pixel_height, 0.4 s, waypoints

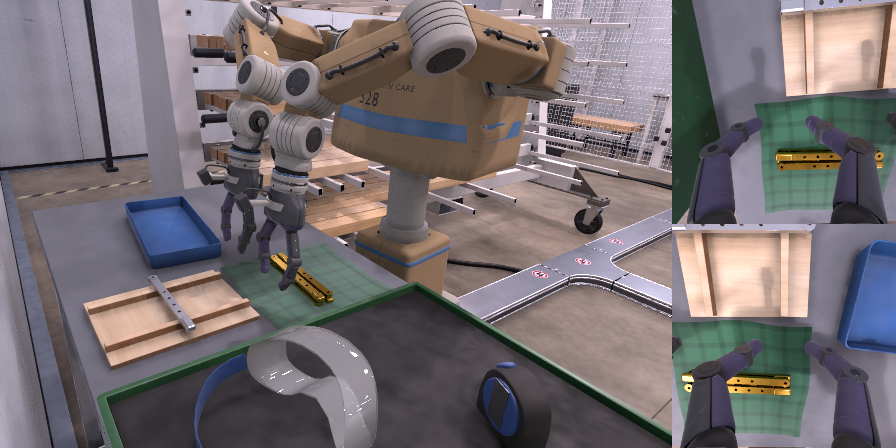R -182 375 827, -14 99 -10, -57 0 82, 49, tips 0 -33 146, 0 32 147. L -87 374 692, -14 98 -10, -57 0 82, 49, tips 0 33 146, 0 -32 147. Base. Camera 459, 2 37 93, 100 -5 0

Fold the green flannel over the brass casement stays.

R235270015500501500501t500500500i500500500 L273307015500500500501t500500500i500500500 B500500500
